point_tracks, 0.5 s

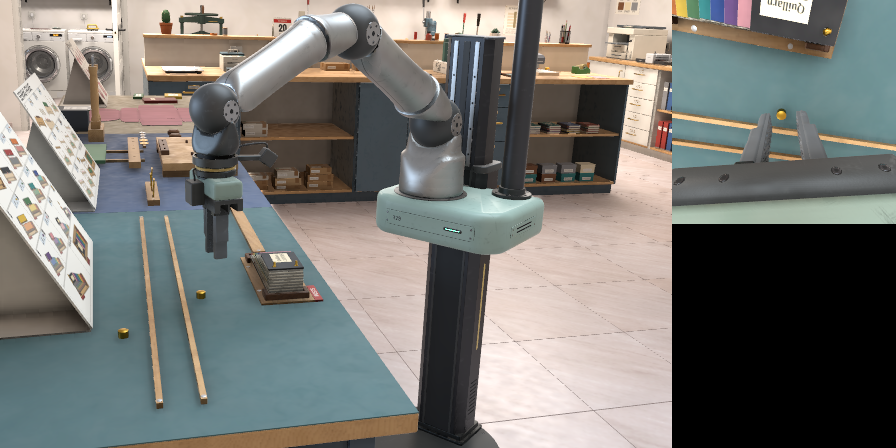R -192 38 1235, -3 96 29, 50 26 -83, 26. Camera 471, 4 -96 -28
0: (214.4, 173.8, 1.201)
1: (210.0, 242.7, 1.254)
2: (220.5, 251.0, 1.216)

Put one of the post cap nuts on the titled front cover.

0: (198.3, 199.5, 1.206)
1: (189.1, 268.5, 1.252)
2: (209.5, 275.0, 1.226)
